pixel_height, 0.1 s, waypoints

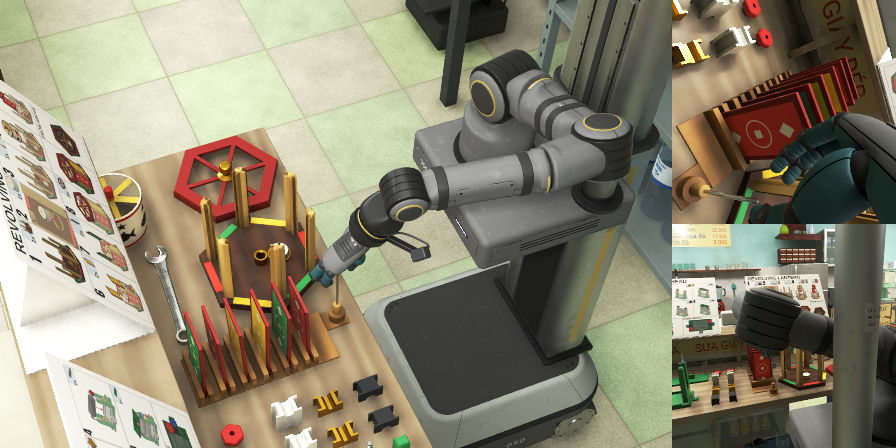R 24 1355 980, -3 94 35, -86 15 -49, 29, tips 13 19 105, 18 60 106, 3 61 106. Base. Camera 1507, 1 78 62, 100 -1 0

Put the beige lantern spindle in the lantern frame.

R340291110502532509501t500500500i500500500m500500500 B501501501
